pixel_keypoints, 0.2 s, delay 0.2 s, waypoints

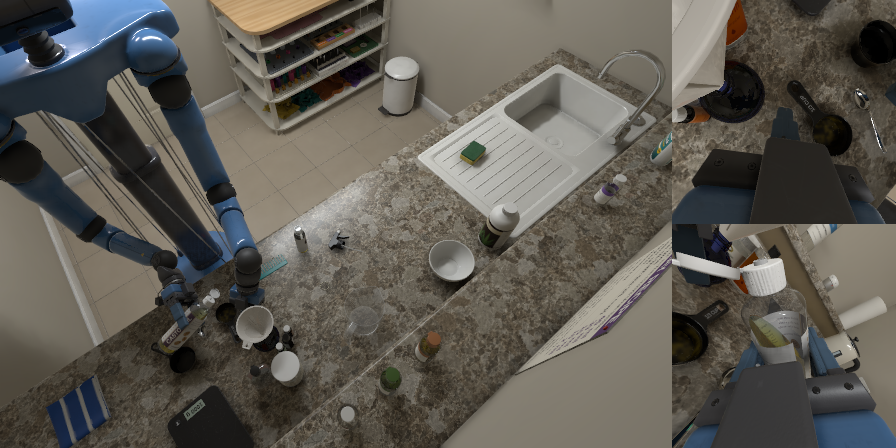R -432 296 1120, 51 79 -34, -34 -18 -92, 61. L -282 305 1180, -13 89 44, -95 -23 19, 0. Base. Camera 1215, -4 -52 -86

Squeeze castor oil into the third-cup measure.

R342604514361657511352651519 L411596500406640501414644499
